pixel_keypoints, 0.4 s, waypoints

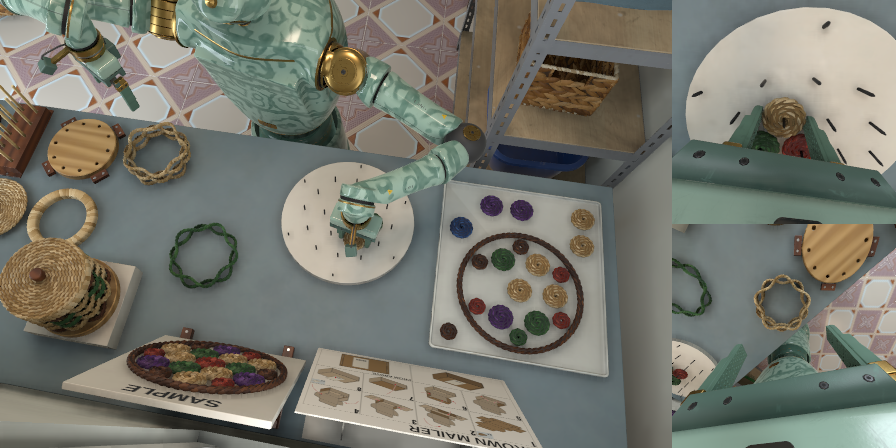R -487 -295 1074, 1 41 91, -75 -60 28, 110. L 46 34 1192, 1 40 92, -93 -34 16, 57. Base. Camera 1140, -1 -40 -92

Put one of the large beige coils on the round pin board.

R255241500 L519489501500510501535529499 B500500500
